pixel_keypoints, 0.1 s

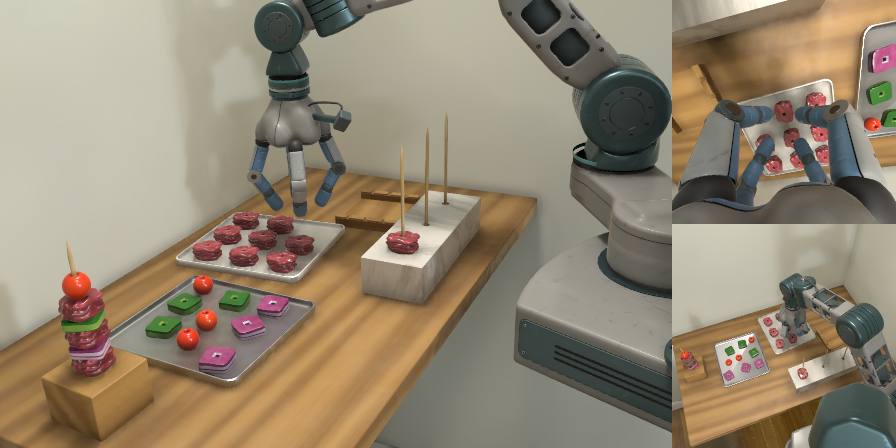R -58 -41 1124, 6 91 40, -99 10 -8, 47, tips 0 -33 158, 33 0 157, 0 33 158, -33 0 158. Base. Camera 507, -5 -91 -40

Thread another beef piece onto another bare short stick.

R455372511482479511440485510t500500500i500500500m500499500r501500500 B500500500
